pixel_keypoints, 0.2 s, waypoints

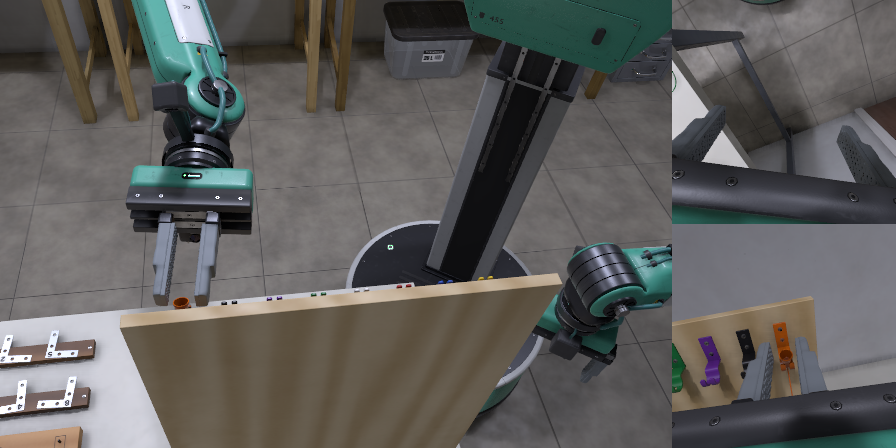R -132 56 509, 4 82 -58, -99 -2 -10, 23. L 321 201 898, -7 63 77, 90 38 -23, 110. Base. Camera 923, 7 -63 -77

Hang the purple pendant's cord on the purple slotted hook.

R360432504 L738635500751723500668669500 B500500500
